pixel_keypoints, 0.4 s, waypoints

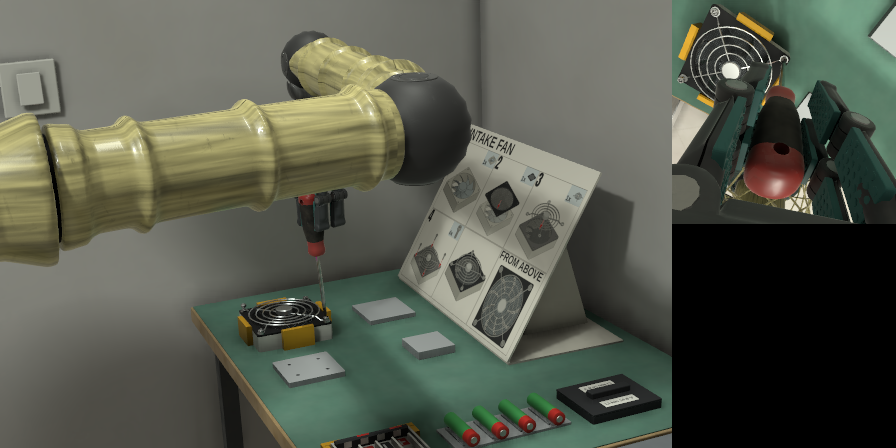R -23 -15 1584, 6 96 29, 60 20 -77, 31. Base. Camera 631, -6 -96 -28

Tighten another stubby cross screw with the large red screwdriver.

R478368501477484491489485510 B500500500
